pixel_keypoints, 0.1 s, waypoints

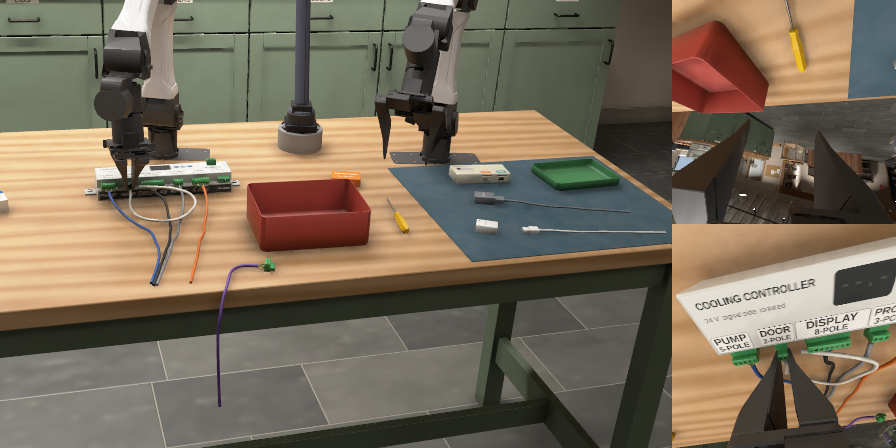R -392 -75 1775, 1 96 26, 95 -9 30, 9. L 129 -126 1725, -22 94 -26, 97 17 -20, 75. Camera 762, 6 -90 -43

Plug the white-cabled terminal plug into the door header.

R290345502288440503299438501 L581309500594403500544391500
